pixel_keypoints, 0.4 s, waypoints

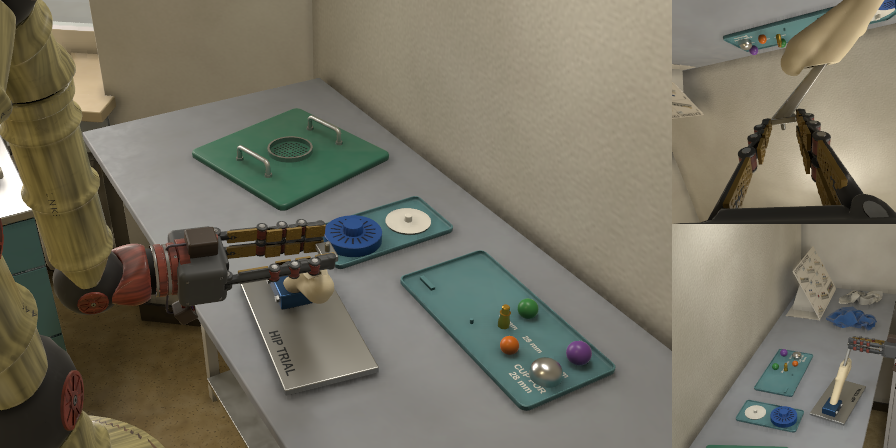R -29 33 1081, 94 -12 31, -31 -62 72, 36. Base. Camera 1759, 0 -83 -56

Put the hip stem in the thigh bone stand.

R382562532476563536466529529
